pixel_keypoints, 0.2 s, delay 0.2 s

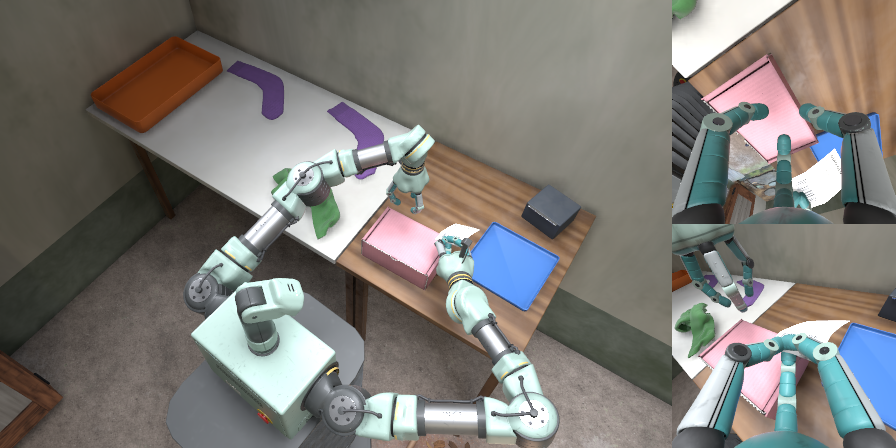R 296 48 1393, -2 -59 81, 78 49 38, 0, tips 0 -6 145, 7 0 145, -1 7 145. L 204 -64 1476, 5 55 83, 57 -70 43, 41, tips 0 29 147, 25 -15 147, -25 -14 147. Base. Camera 1345, -2 -58 -81

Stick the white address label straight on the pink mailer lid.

R583551517566501512581518523t500526481i467484469m527476470 L574425500577452502564477499t500500500i500500500m500500500 B500500500
